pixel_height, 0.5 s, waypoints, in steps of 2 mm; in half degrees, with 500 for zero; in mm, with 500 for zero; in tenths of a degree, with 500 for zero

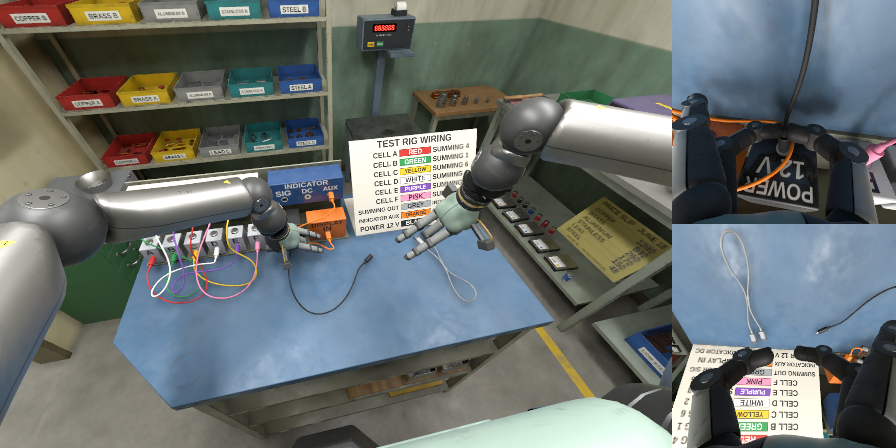R 246 478 412, -8 98 19, -93 0 -37, 21, tips 0 -20 129, 23 102 129, 0 18 131, -23 101 131. L -139 640 506, 6 94 35, -98 11 -14, 1, tips 0 11 128, 23 -89 140, 0 -8 130, -23 -89 140. Base. Camera 1516, 0 72 69, 100 0 0

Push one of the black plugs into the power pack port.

R438236518500500500501t500499501i500501500m500500500r500502498 L290247439501500500499t500493496i500502501m500511493r500505503 B501500500
